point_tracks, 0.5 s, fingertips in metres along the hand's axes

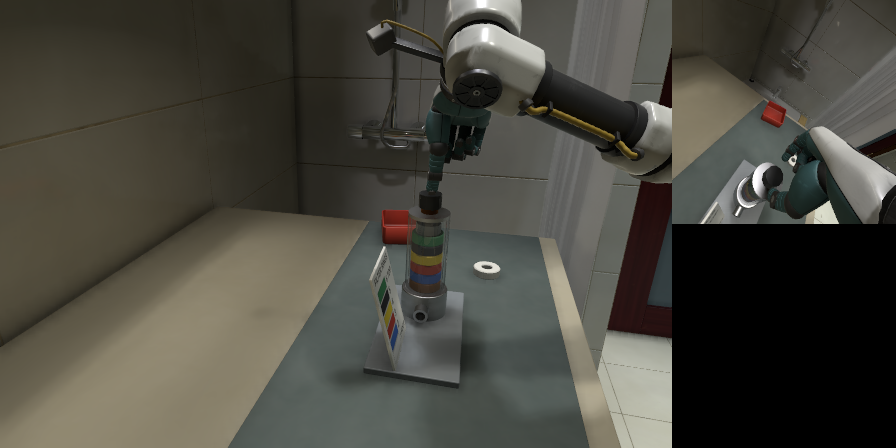R 132 -62 663, -11 92 38, 20 -36 91, 27, tips 15 18 124, 15 76 125, 6 44 74, -10 41 66, -22 39 60. Base. Camera 410, -1 -93 -37
0: (450.0, 85.6, 0.617)
1: (432.2, 181.6, 0.642)
2: (433.0, 172.2, 0.684)
3 thumb: (0.015, 0.018, 0.124)
4 index: (0.015, 0.076, 0.125)
5 middle: (0.006, 0.044, 0.074)
6 ring: (-0.010, 0.041, 0.066)
7 little: (-0.022, 0.039, 0.060)
base: (0.000, 0.000, 0.000)

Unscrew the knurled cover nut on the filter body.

0: (447.9, 104.7, 0.625)
1: (428.7, 198.0, 0.653)
2: (433.1, 188.3, 0.693)
3 thumb: (0.015, 0.019, 0.124)
4 index: (0.014, 0.074, 0.125)
5 middle: (0.006, 0.043, 0.074)
7 little: (-0.021, 0.039, 0.060)
base: (0.000, 0.000, 0.001)
